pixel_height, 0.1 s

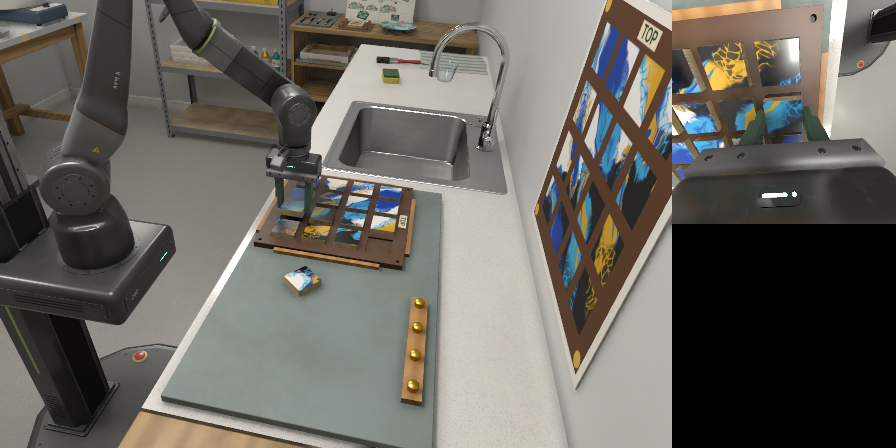R -67 585 897, -1 100 0, -98 0 20, 51. Base. Camera 642, 3 58 82, 100 -5 0

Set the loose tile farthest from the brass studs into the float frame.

R293206049500500500489 B500500500
